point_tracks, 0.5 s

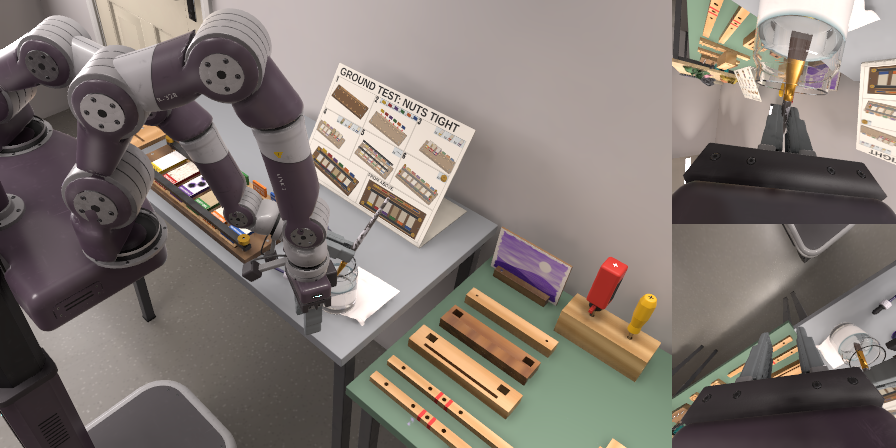R -48 160 1046, -2 74 68, -35 -64 68, 36. L 23 54 1206, 91 39 16, 15 -67 73, 11. Base. Camera 1828, 2 -74 -68
0: (306.3, 268.3, 0.965)
1: (312.4, 328.2, 1.027)
2: (302.0, 304.2, 1.065)
10: (291.2, 227.1, 1.187)
11: (347.8, 245.0, 1.217)
12: (345.7, 255.8, 1.195)
base: (0.000, 0.000, 0.000)

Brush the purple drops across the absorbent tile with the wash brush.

0: (306.0, 268.3, 0.965)
1: (312.1, 328.2, 1.027)
2: (301.8, 304.2, 1.065)
10: (290.7, 227.5, 1.188)
11: (346.9, 247.2, 1.215)
12: (345.5, 254.3, 1.200)
